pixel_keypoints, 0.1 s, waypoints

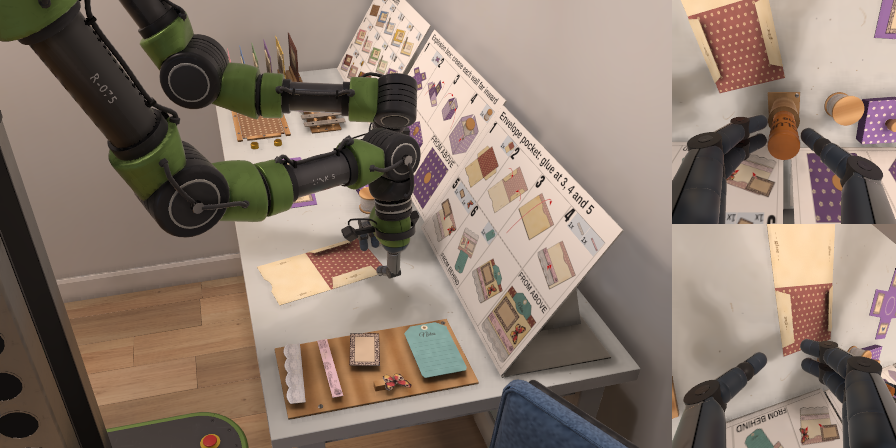R 72 58 1223, -16 48 86, -36 -84 40, 36, tips 0 -28 145, 12 26 146, -12 26 146. L 99 -67 1347, 2 82 57, -11 -57 82, 36, tips 0 27 146, 12 -26 147, -12 -26 147. Base. Camera 1609, -3 -82 -57

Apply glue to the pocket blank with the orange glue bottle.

R554500500545569499533525501t500500500i500500500m500500500 L550375504546442505551466502i500500499m500500499 B500500500
